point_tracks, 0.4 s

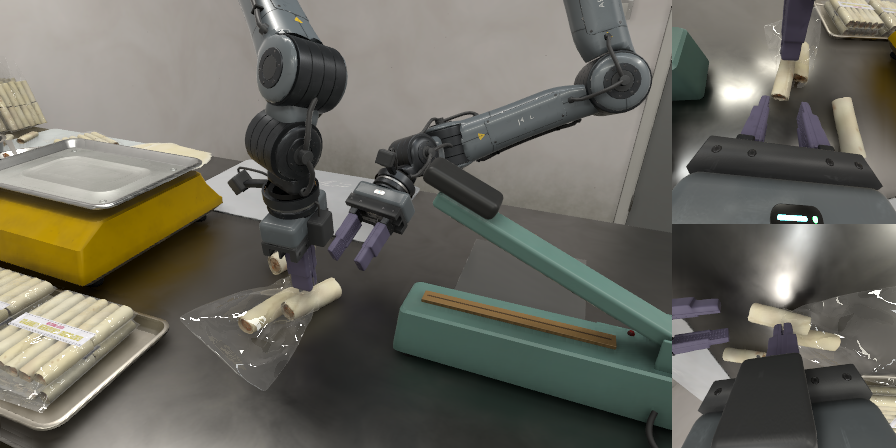R -44 75 706, 7 80 59, -40 57 -72, 2. L 21 47 787, -53 77 -36, -78 -28 56, 40. Base. Camera 433, 1 -90 -43
0: (292.4, 206.2, 0.635)
1: (306.6, 272.6, 0.714)
2: (299.6, 282.6, 0.698)
10: (386.5, 195.1, 0.830)
11: (333.0, 247.8, 0.804)
12: (364.4, 259.9, 0.770)
base: (0.000, 0.000, 0.000)

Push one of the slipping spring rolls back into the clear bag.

0: (295.0, 212.1, 0.633)
1: (308.7, 278.4, 0.712)
2: (302.3, 287.8, 0.697)
10: (377.8, 210.1, 0.812)
11: (322.7, 264.4, 0.786)
12: (354.4, 277.6, 0.752)
